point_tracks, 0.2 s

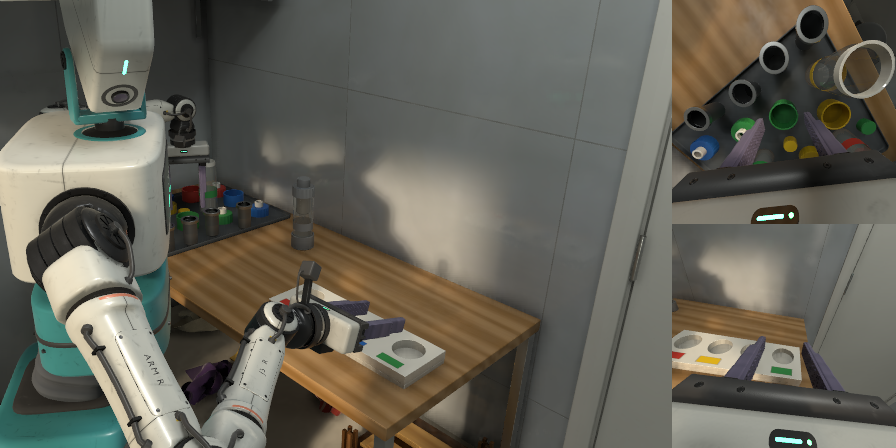R 75 159 1105, 65 4 76, 72 29 -63, 68. L -401 -55 1722, -3 92 39, -96 8 -27, 74. Camera 1547, 4 -92 -38
0: (333.6, 320.6, 1.013)
1: (359.6, 305.9, 1.132)
2: (398.7, 325.1, 1.077)
10: (183.1, 159.7, 1.676)
11: (167.6, 203.9, 1.709)
12: (203.4, 201.4, 1.735)

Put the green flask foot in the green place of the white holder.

0: (333.6, 320.5, 1.013)
1: (359.6, 305.8, 1.132)
2: (398.8, 325.0, 1.077)
10: (183.4, 163.3, 1.678)
11: (168.0, 207.4, 1.712)
12: (203.7, 204.8, 1.738)
